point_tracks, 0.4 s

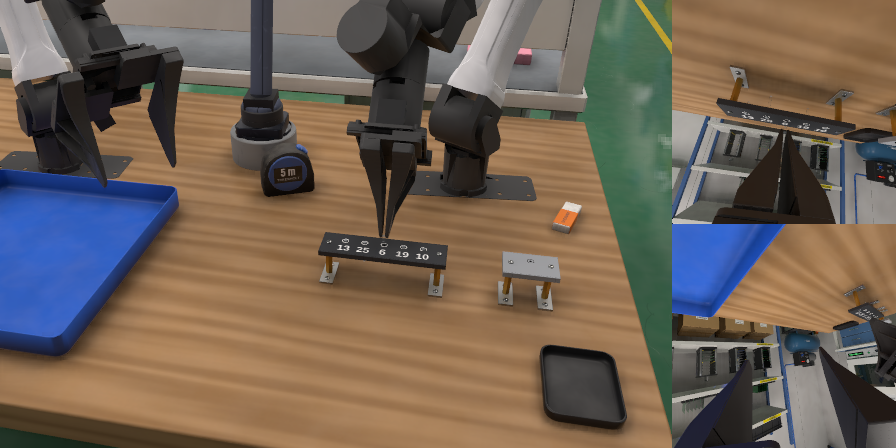R -214 -62 705, 48 86 -20, 79 -31 53, 75. L 54 3 730, -14 97 -21, 98 11 -16, 4. Camera 469, 0 -84 -55
0: (91.0, 74.5, 0.729)
1: (92.4, 177.2, 0.680)
2: (176.3, 153.6, 0.731)
10: (396.8, 124.6, 0.754)
11: (394.5, 227.0, 0.728)
12: (373.3, 224.7, 0.732)

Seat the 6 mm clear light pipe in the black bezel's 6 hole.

0: (91.0, 74.5, 0.729)
1: (92.4, 177.2, 0.680)
2: (176.3, 153.6, 0.730)
10: (395.5, 121.6, 0.742)
11: (392.4, 227.4, 0.729)
12: (374.6, 225.6, 0.733)
